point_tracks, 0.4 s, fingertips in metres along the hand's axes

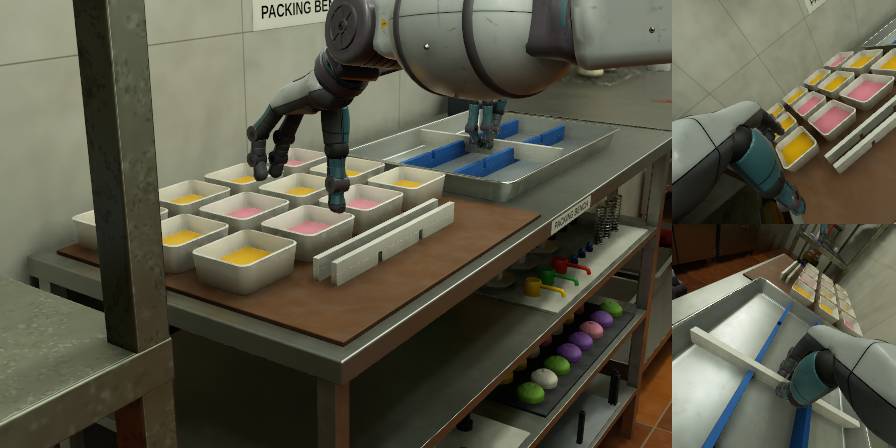R 342 -191 1884, 5 93 36, -61 32 -73, 5, tips 21 47 153, 30 71 155, 6 72 155. L -43 -55 1094, -9 91 40, 68 35 -64, 111, tips 21 8 153, 30 -123 155, 5 -124 154. Base. Camera 479, 0 -95 -32
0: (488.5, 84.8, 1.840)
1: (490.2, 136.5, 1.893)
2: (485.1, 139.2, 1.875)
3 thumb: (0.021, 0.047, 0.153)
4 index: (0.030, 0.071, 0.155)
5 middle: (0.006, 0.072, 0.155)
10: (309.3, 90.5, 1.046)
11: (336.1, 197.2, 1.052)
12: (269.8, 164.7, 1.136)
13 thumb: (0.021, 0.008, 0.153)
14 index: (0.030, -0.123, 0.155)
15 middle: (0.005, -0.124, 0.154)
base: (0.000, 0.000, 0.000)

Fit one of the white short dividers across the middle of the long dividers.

0: (488.1, 90.7, 1.844)
1: (489.4, 142.4, 1.895)
2: (485.2, 144.7, 1.881)
3 thumb: (0.023, 0.067, 0.146)
4 index: (0.029, 0.056, 0.149)
5 middle: (0.006, 0.064, 0.151)
10: (309.1, 90.7, 1.046)
11: (336.1, 197.3, 1.052)
12: (269.8, 164.9, 1.136)
